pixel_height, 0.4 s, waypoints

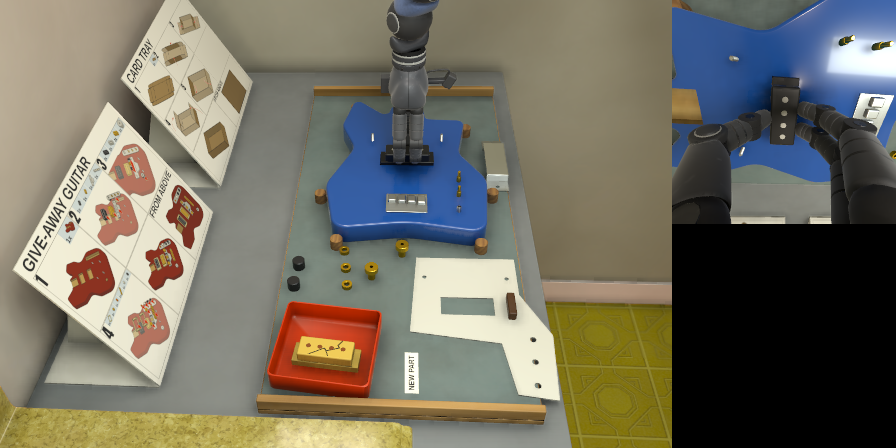R 100 827 1134, 0 100 -3, -7 -3 -100, 30, tips 0 -27 176, 15 26 178, -15 26 178. Base. Camera 911, -3 67 74, 100 5 0

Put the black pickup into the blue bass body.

R406149076500500500485t500512496i500492498m500490497 B500500500
